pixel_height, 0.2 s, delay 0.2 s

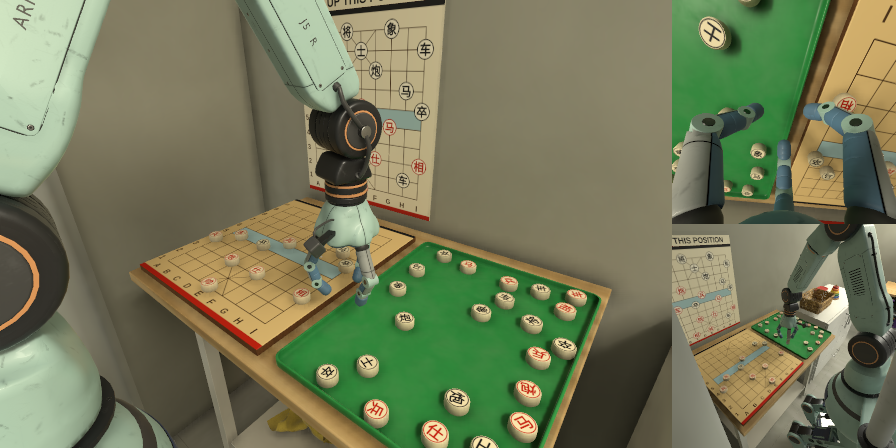R 5 350 506, -1 100 1, -52 -1 86, 53, tips 0 -35 147, 29 17 146, -30 18 147. Base. Camera 413, -2 43 90, 100 4 0

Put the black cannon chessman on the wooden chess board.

R397297055500501500501t500500500i500500500m500500500
